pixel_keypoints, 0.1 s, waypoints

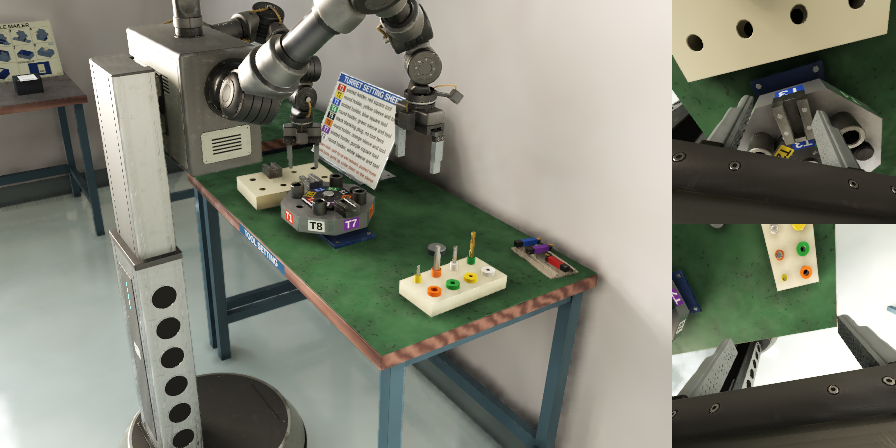R 177 -142 1483, 0 89 45, 54 38 -75, 110. L -98 -181 2037, 1 90 44, 100 -1 0, 65. Base. Camera 889, 0 -89 -45

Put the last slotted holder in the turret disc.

R582323500 L463349509477407502451403515 B500500500
